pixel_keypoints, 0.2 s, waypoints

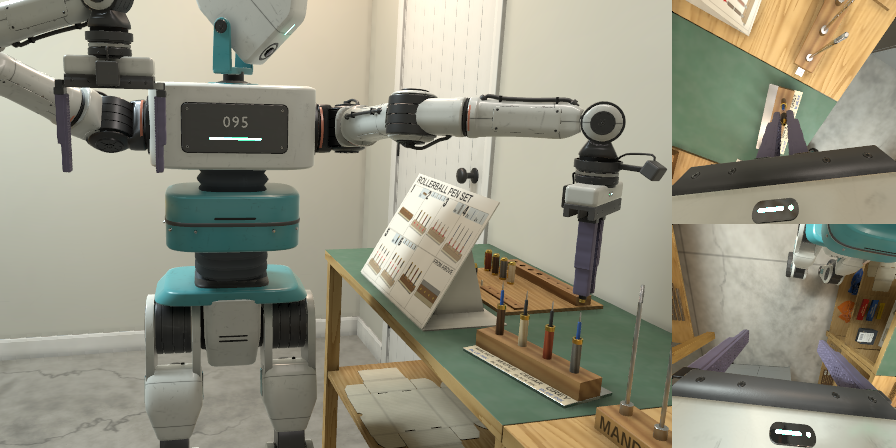R -351 -95 1042, -3 98 21, 98 -1 20, 128. L 395 99 1046, -3 98 21, -63 14 -76, 11. Base. Camera 486, 3 -98 -21

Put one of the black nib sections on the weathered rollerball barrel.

R276295500 L754484502743596505748592497 B500500500
